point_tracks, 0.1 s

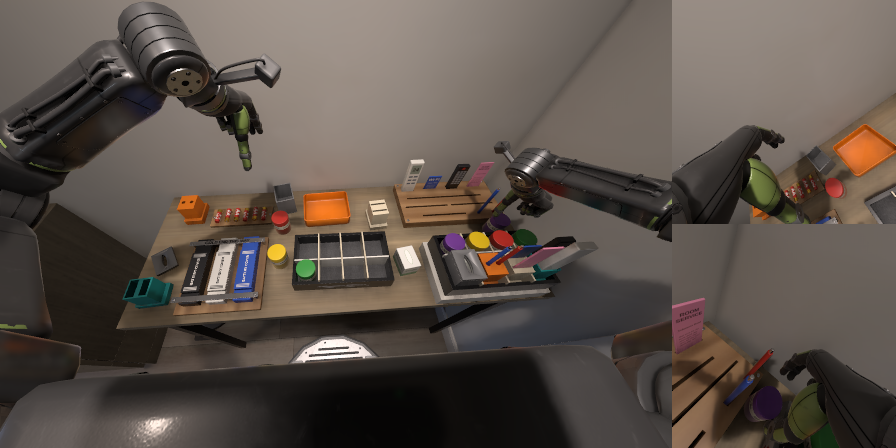R 505 -37 649, 0 55 83, 98 -15 10, 67, tips 15 6 124, 24 88 125, 7 88 125, -10 41 66, -21 39 60. L -176 -164 467, 0 56 83, 6 82 -56, 96, tips 15 12 123, 23 -106 124, 6 -106 125, -10 -40 67, -21 -39 59. Base. Head -3 56. Camera 621, 0 -56 -83
0: (540.7, 180.7, 0.549)
1: (495.4, 212.3, 0.645)
2: (522.7, 207.9, 0.653)
3: (0.015, 0.006, 0.124)
4: (0.024, 0.088, 0.125)
5: (0.007, 0.088, 0.125)
6: (-0.010, 0.041, 0.066)
7: (-0.021, 0.039, 0.060)
10: (227.8, 81.9, 0.368)
11: (246.1, 163.1, 0.434)
12: (254.6, 128.0, 0.499)
13: (0.015, 0.012, 0.123)
14: (0.023, -0.106, 0.124)
15: (0.006, -0.106, 0.125)
16: (-0.010, -0.040, 0.067)
17: (-0.021, -0.039, 0.059)
base: (0.000, 0.000, 0.000)
head: (-0.060, 0.973)

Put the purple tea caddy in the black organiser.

0: (539.1, 181.9, 0.553)
1: (494.4, 213.3, 0.649)
2: (521.5, 208.9, 0.658)
3: (0.015, 0.005, 0.125)
5: (0.007, 0.088, 0.126)
6: (-0.010, 0.041, 0.065)
10: (227.7, 82.0, 0.367)
11: (246.1, 163.2, 0.434)
12: (254.6, 128.0, 0.499)
head: (-0.060, 0.971)
